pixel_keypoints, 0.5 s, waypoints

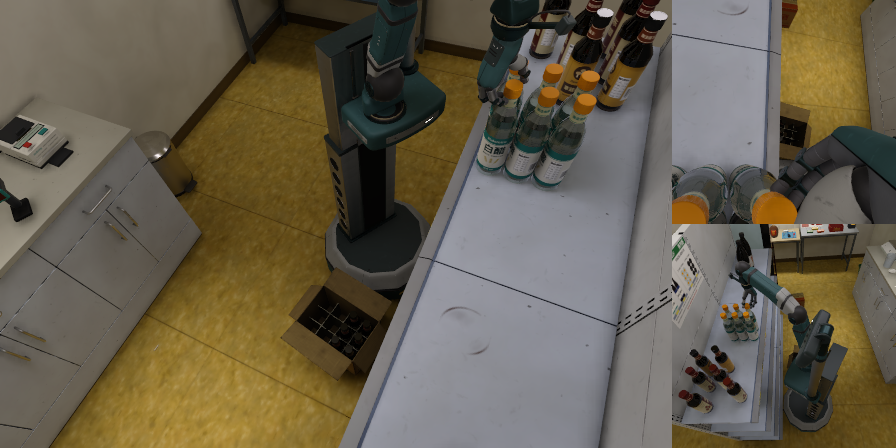R 353 -271 850, 63 18 76, -67 63 40, 35, tips 15 19 125, 22 71 126, 4 69 125. Base. Camera 2104, -10 -52 -85

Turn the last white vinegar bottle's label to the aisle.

R653232473693256466662302475t500492499i500511500m500512500 B500500500
